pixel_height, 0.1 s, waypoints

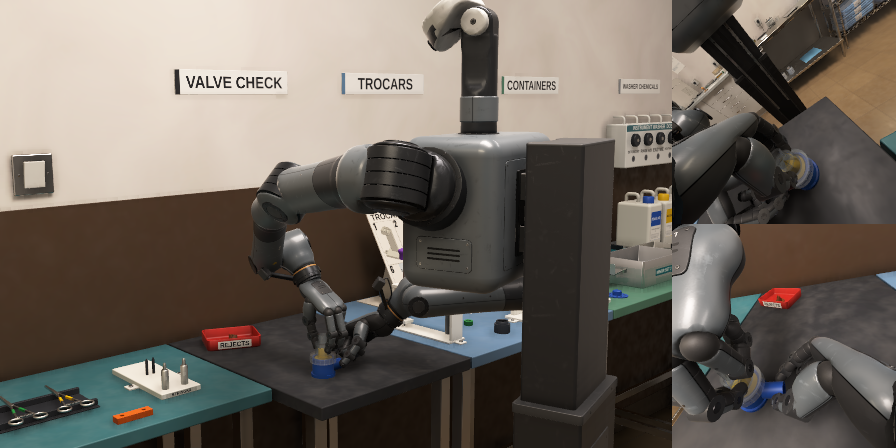R 2 555 1702, -49 69 -53, -57 21 80, 7, tips 17 30 123, 25 61 124, 6 45 63, -14 42 56. L -34 506 1665, 0 100 1, -73 0 68, 24, tips 17 -28 123, 26 -70 124, 6 -66 124, -14 -43 56. Base. Camera 574, 0 15 99, 100 1 0

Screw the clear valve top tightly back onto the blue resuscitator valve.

R339360017501501500493t504518494i499484494m500500501r500499502 L321344066499510501504t500502500i500498500m500498500r500501501
